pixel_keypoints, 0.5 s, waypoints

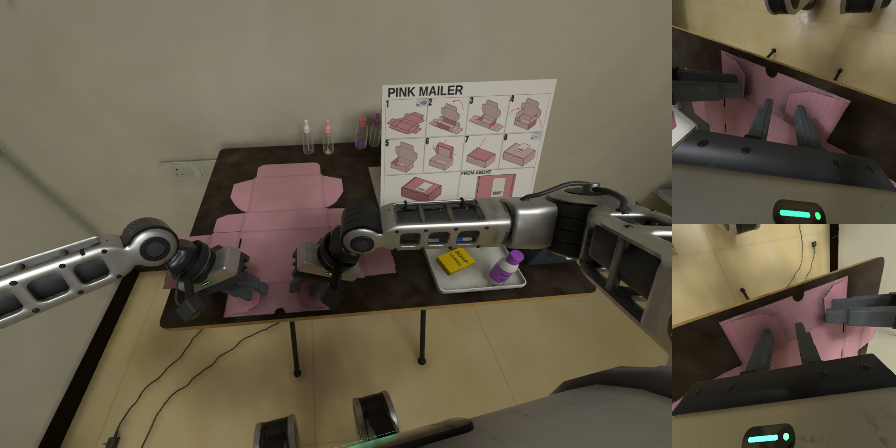R -65 128 522, -50 59 64, -86 -26 -43, 32. L -163 135 517, 50 52 69, -86 38 34, 31. Base. Head -12 50. Camera 513, 0 -65 -76

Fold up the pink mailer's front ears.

R511506368504568403474564411 L331525357370584390398574400 B500500500
